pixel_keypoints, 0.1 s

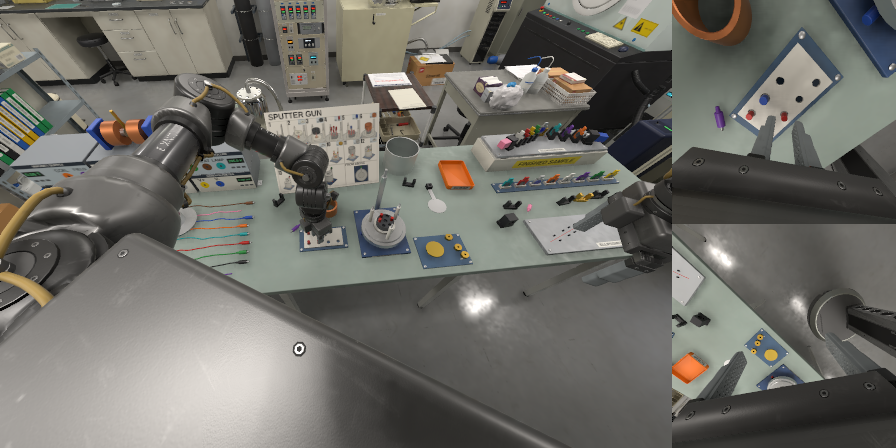R 460 48 408, 0 56 83, -41 75 -51, 110. L -61 41 748, 0 56 83, 59 67 -46, 25. Base. Camera 1545, 0 -57 -82

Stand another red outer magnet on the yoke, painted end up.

L479490522 B500500500
